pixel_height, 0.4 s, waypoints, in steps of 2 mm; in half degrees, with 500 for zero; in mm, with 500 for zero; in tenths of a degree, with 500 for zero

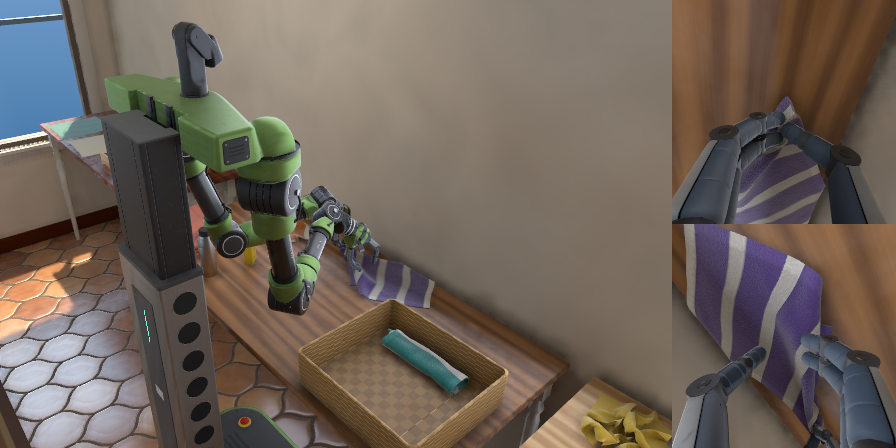R 112 1034 1603, 29 96 7, -93 29 -21, 38, tips 0 -28 145, 12 27 147, -12 27 147. L 34 1058 1776, 10 99 10, 69 -14 71, 0, tips 0 6 142, 12 -7 144, -12 -7 144. Base. Camera 1920, 0 48 88, 100 -1 0

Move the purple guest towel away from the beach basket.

R362262442499500503490t500505500i500495500m500495500 L341242431500501501500t500486492i500512495m500511495 B500500500
